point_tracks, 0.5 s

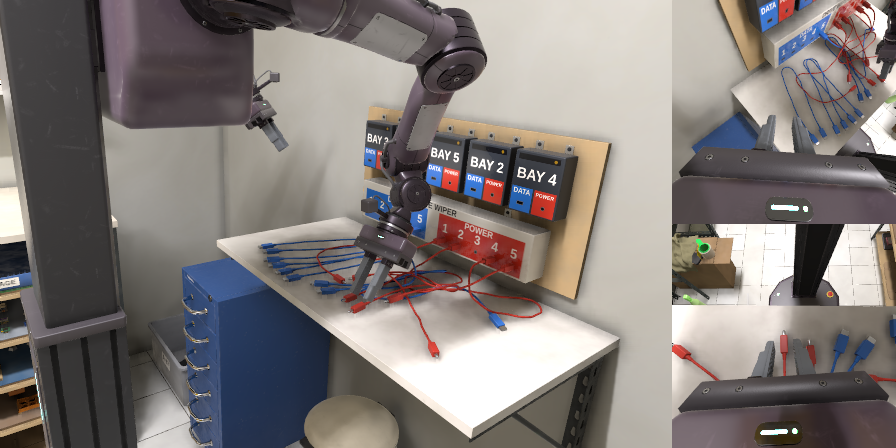R 52 128 939, -45 89 -11, -68 -26 69, 26. L -140 -203 1267, 57 80 17, -15 31 -94, 23. Base. Camera 453, 5 -95 -31
0: (389.5, 234.2, 0.951)
1: (370.8, 294.6, 0.923)
2: (353.6, 286.1, 0.955)
10: (252.6, 104.5, 1.246)
11: (278.5, 145.3, 1.247)
12: (282.6, 142.7, 1.287)
base: (0.000, 0.000, 0.000)

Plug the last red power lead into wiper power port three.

0: (387.6, 246.6, 0.958)
1: (367.9, 306.4, 0.927)
2: (350.9, 297.5, 0.959)
10: (252.8, 104.6, 1.246)
11: (278.6, 145.4, 1.247)
12: (282.7, 142.8, 1.287)
